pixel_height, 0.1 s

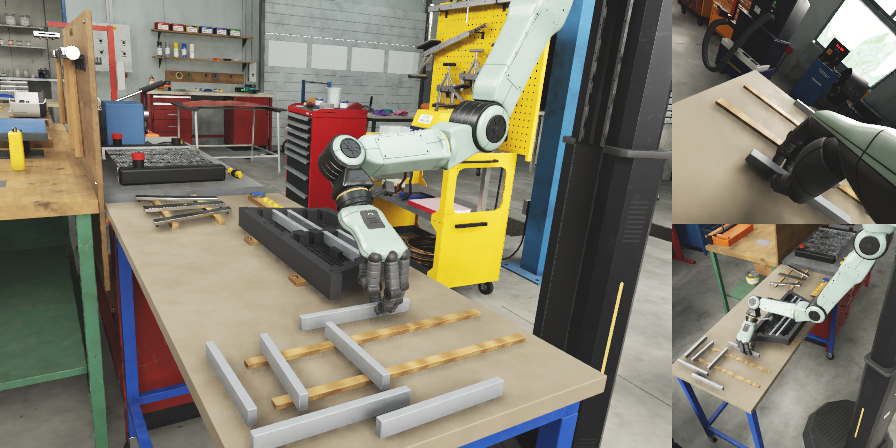R 98 370 828, 2 100 -4, 46 -5 -88, 10, tips 20 40 149, 31 69 150, 9 68 150, -13 48 80. Base. Camera 398, 1 28 96, 100 -5 0

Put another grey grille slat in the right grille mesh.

R380300027500500500498t500502499i499496500m499499499r500500500
